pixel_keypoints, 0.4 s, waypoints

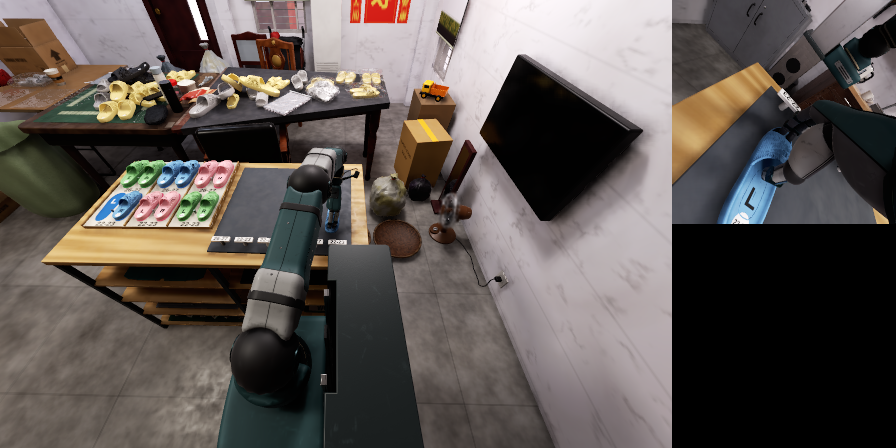R -11 -21 941, -10 66 75, -6 75 -66, 57, tips 15 11 125, 21 83 126, 4 82 126. Base. Head -90 50. Camera 746, 0 -64 -77

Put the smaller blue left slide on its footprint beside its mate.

R499457500497485488495497513t500516500i500484500m500485500 B500500500
